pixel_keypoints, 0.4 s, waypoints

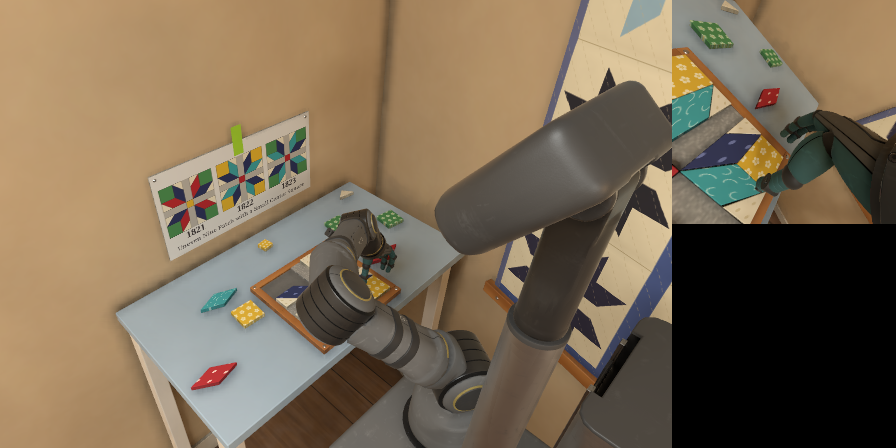R 91 116 1150, -8 82 56, 68 -37 63, 62, tips 13 2 105, 18 76 105, 3 77 105. Base. Camera 1691, 1 -78 -63

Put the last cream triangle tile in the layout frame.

R545509500526584498550559501t500500500i500500500m500499500 B499501500
